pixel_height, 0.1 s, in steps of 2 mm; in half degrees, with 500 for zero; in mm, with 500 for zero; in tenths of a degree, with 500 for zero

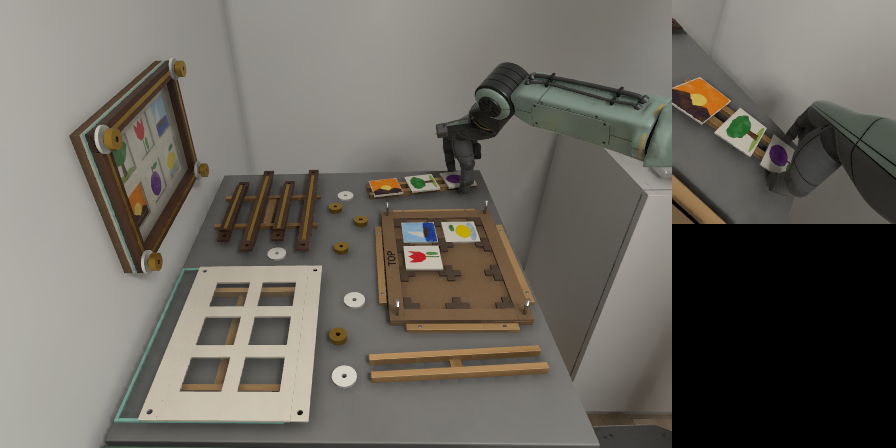R 235 504 865, 6 100 4, -14 -3 99, 36, tips 19 18 148, 19 93 150, 8 53 85, -14 49 75. Base. Camera 1306, -2 58 81, 100 4 0

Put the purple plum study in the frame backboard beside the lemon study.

R457175401500500500485t500504500i501496499m500500497r500501497 B500500500
